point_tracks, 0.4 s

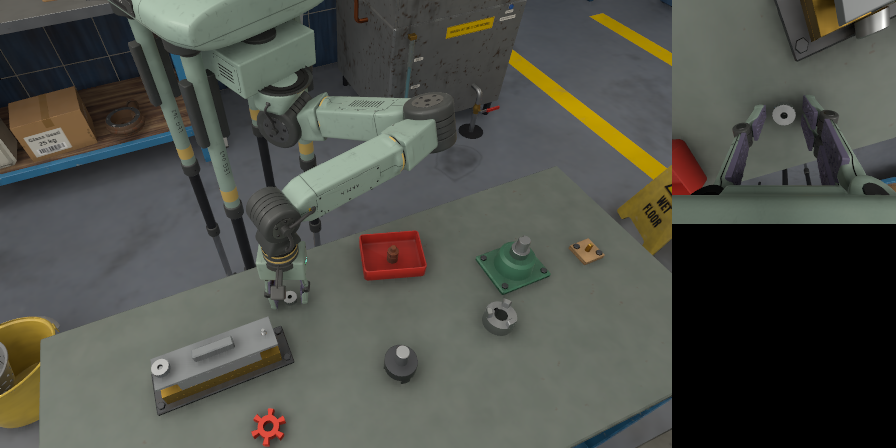R -94 143 913, 3 64 77, -100 0 3, 46. Base. Camera 1670, -2 -64 -77
0: (281.5, 259.6, 0.821)
1: (304.9, 294.4, 0.912)
2: (272.0, 294.3, 0.914)
base: (0.000, 0.000, 0.000)

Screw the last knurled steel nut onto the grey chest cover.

0: (281.7, 260.3, 0.822)
1: (299.0, 294.4, 0.914)
2: (278.0, 295.3, 0.914)
